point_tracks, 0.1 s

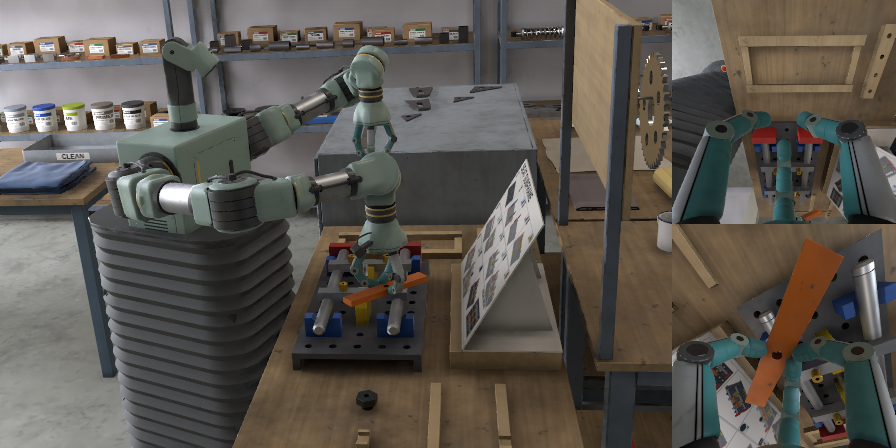R 99 128 1660, 7 93 35, -43 -29 85, 23, tips 0 -29 133, 17 9 131, 4 9 130. L 97 -169 2115, 6 93 36, 93 -19 32, 35, tips 0 26 147, 22 -13 147, -23 -13 147. Base. Camera 867, -7 -93 -35
0: (381.2, 231.2, 1.617)
1: (389.6, 290.7, 1.641)
2: (379.3, 283.2, 1.678)
3: (0.000, -0.029, 0.133)
4: (0.017, 0.009, 0.131)
5: (0.004, 0.009, 0.130)
10: (370.7, 110.7, 2.073)
11: (382.9, 155.1, 2.124)
12: (363.0, 158.6, 2.106)
13: (0.000, 0.026, 0.147)
14: (0.022, -0.013, 0.147)
15: (-0.023, -0.013, 0.147)
base: (0.000, 0.000, 0.000)

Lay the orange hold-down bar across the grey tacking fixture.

0: (375.2, 219.0, 1.649)
1: (382.9, 275.9, 1.681)
2: (374.0, 272.1, 1.702)
3: (0.000, -0.008, 0.119)
4: (0.015, -0.001, 0.127)
5: (0.003, -0.013, 0.121)
10: (370.5, 110.7, 2.073)
11: (382.7, 155.1, 2.124)
12: (362.8, 158.6, 2.106)
14: (0.021, -0.013, 0.147)
15: (-0.022, -0.012, 0.147)
